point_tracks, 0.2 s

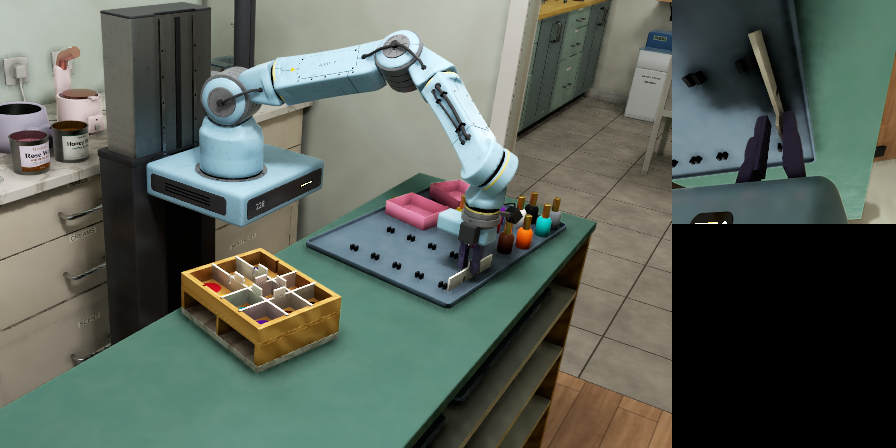R 253 77 1363, -7 91 41, 75 32 -58, 15. Base. Camera 1524, 7 -91 -41
0: (481.7, 204.8, 1.314)
1: (463.6, 261.1, 1.373)
2: (479.8, 267.7, 1.353)
base: (0.000, 0.000, 0.000)

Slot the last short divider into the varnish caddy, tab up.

0: (481.7, 204.3, 1.313)
1: (467.0, 261.9, 1.368)
2: (476.3, 265.8, 1.356)
